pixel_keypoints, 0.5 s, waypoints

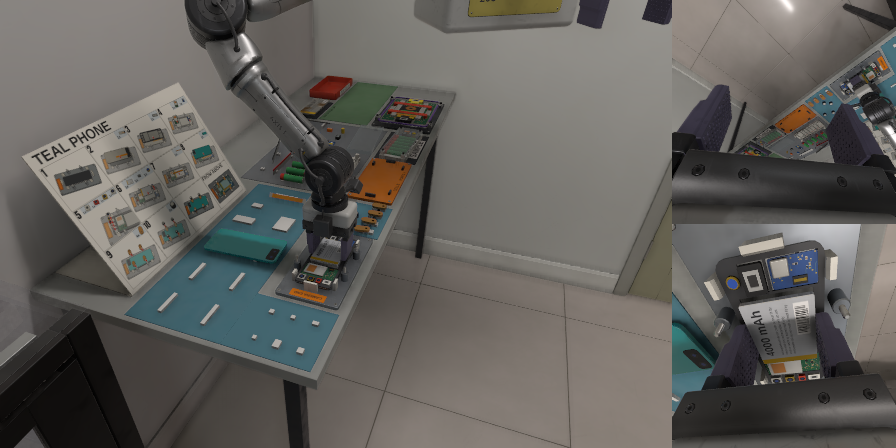R -12 47 952, 0 83 56, 94 19 -28, 57. L 384 -278 626, 0 83 56, -97 13 -20, 94. Base. Camera 1413, 0 -83 -56

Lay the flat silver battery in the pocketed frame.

R493461504477531503509542505 L821090500 B500500500
